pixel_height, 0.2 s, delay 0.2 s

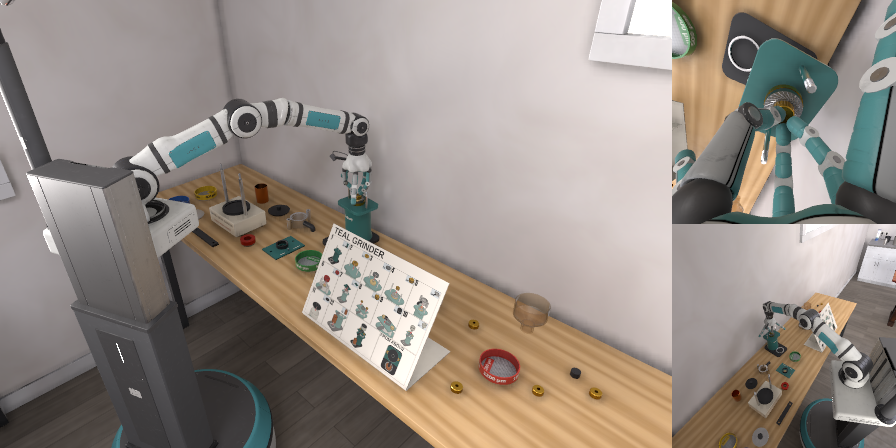R 50 772 1545, 0 100 0, 99 0 14, 7, tips 0 -11 147, 113 -37 129, 7 9 147, -7 9 147, -113 -36 129. Base. Camera 983, -2 51 86, 100 4 0

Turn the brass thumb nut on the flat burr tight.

R357190211500411500499t500499501i500500500m499501500r501500500l500500500 B500500500
